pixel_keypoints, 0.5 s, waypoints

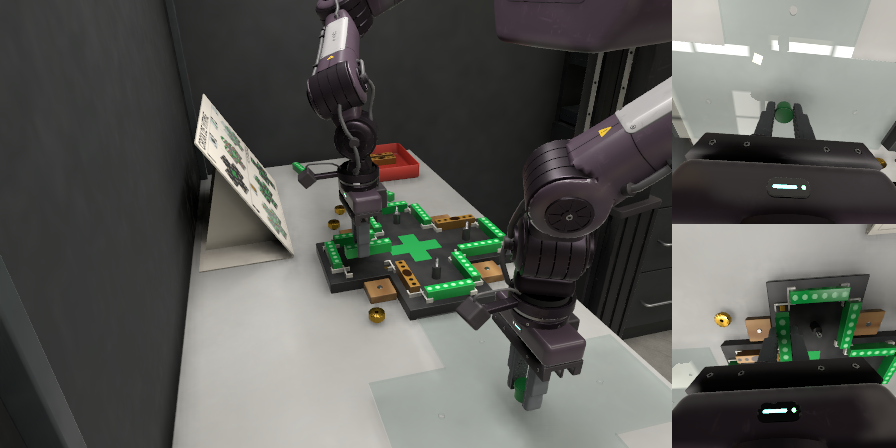R 46 41 854, 6 88 47, -23 -44 87, 17. L 236 207 595, 5 89 46, -20 -44 87, 25. Base. Camera 511, -6 -88 -46

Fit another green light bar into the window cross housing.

R524459513527555517523542508 L699629500681734482690752518 B500500500
